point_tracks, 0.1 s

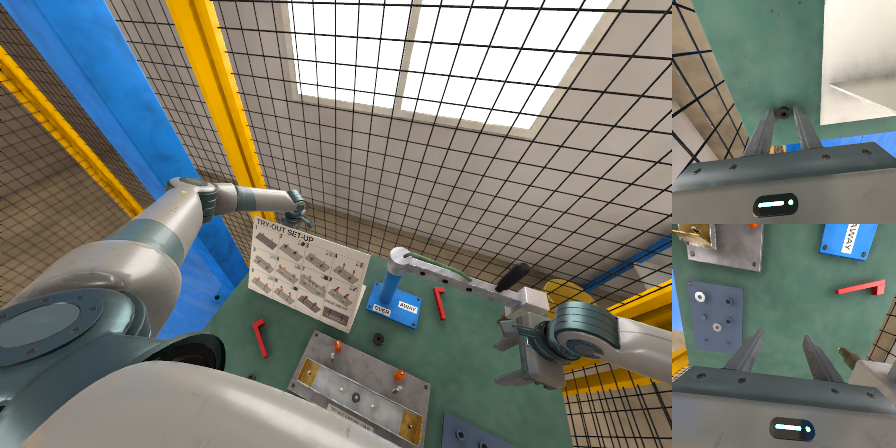R 417 352 566, 0 68 73, 40 -67 62, 72. L -199 77 1015, -18 61 77, -40 67 -62, 36. Base. Camera 1668, 0 -68 -73
0: (530.5, 349.9, 0.478)
1: (501.0, 382.7, 0.538)
2: (498.8, 344.1, 0.595)
10: (292.0, 224.0, 0.923)
11: (287.9, 244.6, 0.998)
12: (294.3, 235.7, 1.033)
base: (0.000, 0.000, 0.000)

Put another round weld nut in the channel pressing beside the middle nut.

0: (530.4, 349.8, 0.478)
1: (500.9, 382.5, 0.538)
2: (498.7, 343.9, 0.595)
10: (292.1, 224.1, 0.923)
11: (290.1, 241.7, 1.010)
12: (292.3, 238.6, 1.022)
